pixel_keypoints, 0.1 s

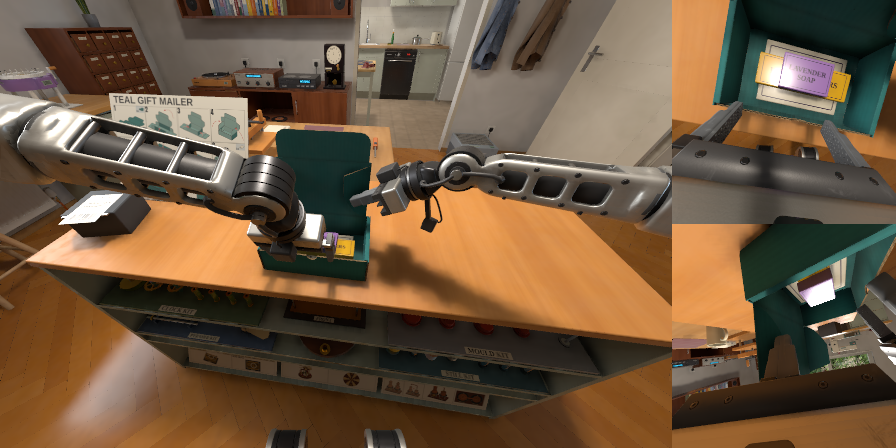R 47 -52 492, -72 17 67, -47 59 -66, 0. L -71 56 444, 5 46 89, 99 9 -10, 110. Base. Head 0 42. Camera 416, 0 -74 -67

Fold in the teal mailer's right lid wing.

R567435523519455519515462519 L450505519496550513433540512 B500500500 E501499
